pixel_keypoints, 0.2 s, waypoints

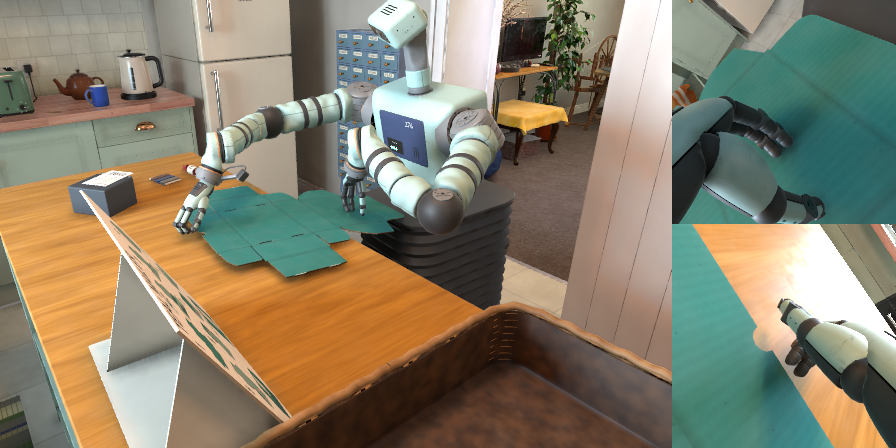R -323 14 1218, 5 89 45, -68 36 -64, 0, tips 54 81 66, 19 67 88, 4 71 93. L 53 -38 1322, 10 97 24, 43 17 -88, 49, tips 13 -9 105, 18 -70 105, 3 -70 105. Base. Camera 522, -1 -91 -41

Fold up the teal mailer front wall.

R357438500t500500500i500501500m500500500 L515412502525484499512477505t500500500i500500500m500500500 B500500500
